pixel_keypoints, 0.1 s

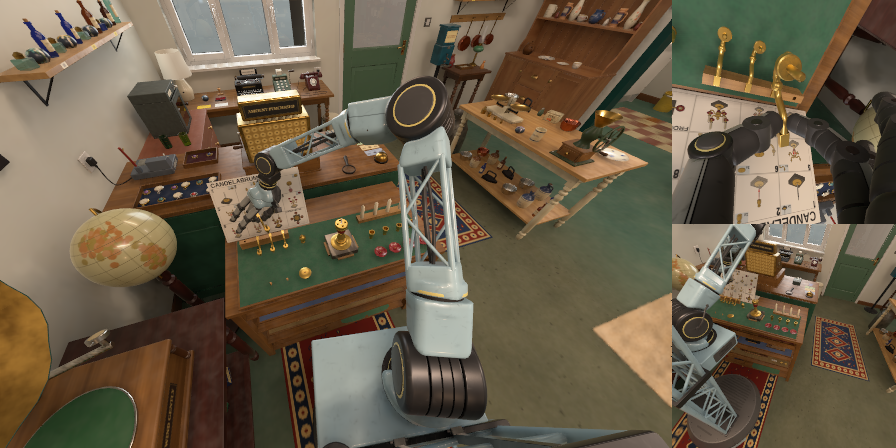R -305 -25 912, -35 64 68, -75 25 -62, 2, tips 0 -13 175, 30 98 175, 0 12 177, -30 97 176. Base. Head -8 49. Camera 910, 0 -66 -75

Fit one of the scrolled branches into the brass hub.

R441445485436479477434480484t500522489i500500500m500468482r500500500 B500500500 E499500
